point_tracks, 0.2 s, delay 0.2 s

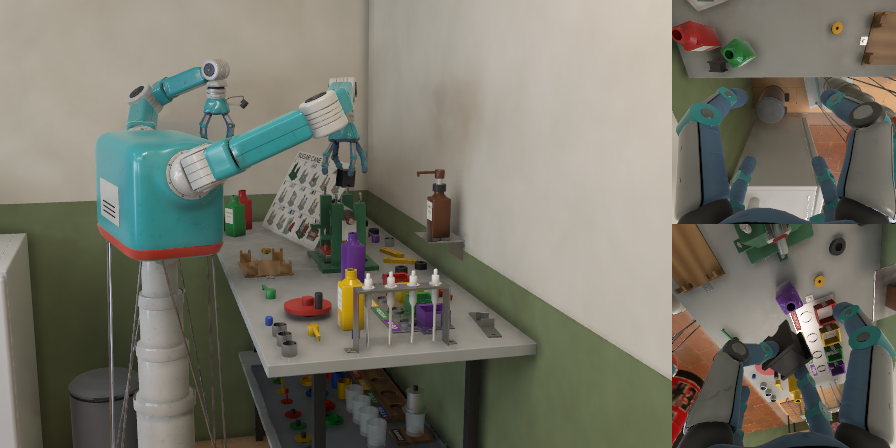R 24 -146 2338, 3 100 7, 60 4 -80, 24, tips 0 -16 122, 66 0 123, 0 22 129, -66 0 123. L -377 -274 2752, -1 98 21, 85 12 -52, 94, tips 0 54 123, 54 0 123, 0 -54 123, -54 0 123. Base. Camera 646, 0 -98 -21
0: (342.8, 124.1, 2.329)
1: (339.1, 168.9, 2.355)
2: (349.1, 168.7, 2.320)
3: (0.000, -0.016, 0.122)
4: (0.066, 0.000, 0.123)
5: (0.000, 0.022, 0.129)
6: (-0.066, 0.000, 0.123)
10: (215.4, 98.7, 2.726)
11: (230.4, 138.0, 2.722)
12: (202.4, 135.6, 2.781)
13: (0.000, 0.054, 0.123)
14: (0.054, 0.000, 0.123)
15: (0.000, -0.054, 0.123)
16: (-0.054, 0.000, 0.123)
base: (0.000, 0.000, 0.000)

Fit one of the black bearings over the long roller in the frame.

0: (346.2, 123.9, 2.440)
1: (346.5, 166.7, 2.460)
2: (349.4, 166.4, 2.432)
3: (0.000, -0.005, 0.117)
5: (0.000, 0.002, 0.122)
10: (215.4, 98.7, 2.727)
11: (230.2, 137.9, 2.722)
12: (202.4, 135.6, 2.781)
